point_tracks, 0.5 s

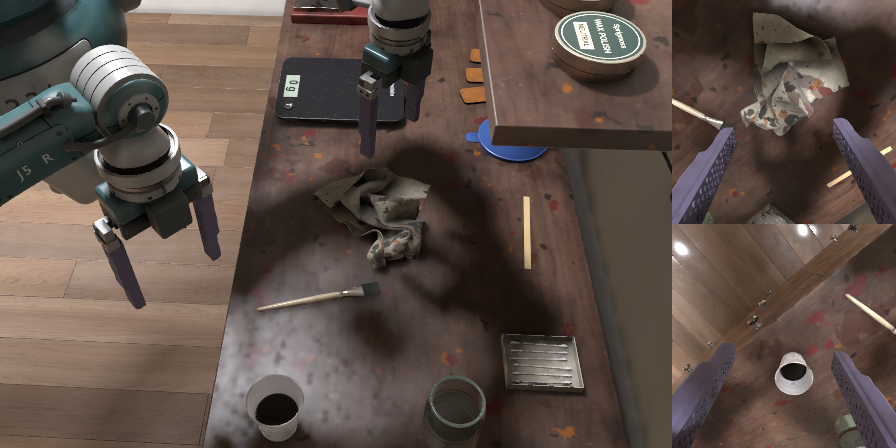R -164 48 709, 1 65 76, 75 -51 43, 80. L 70 -122 896, 0 64 76, 67 -57 48, 80. Camera 790, -1 -65 -76
0: (148.4, 189.0, 0.618)
1: (130.5, 297.3, 0.687)
2: (213.8, 244.3, 0.730)
10: (395.7, 50.0, 0.804)
11: (413.4, 108.8, 0.920)
12: (364.3, 148.1, 0.872)

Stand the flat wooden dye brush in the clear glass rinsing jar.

0: (148.5, 189.0, 0.618)
1: (130.6, 297.4, 0.687)
2: (213.8, 244.3, 0.730)
10: (387.9, 67.2, 0.841)
11: (390.6, 118.3, 0.963)
12: (365.2, 164.7, 0.901)
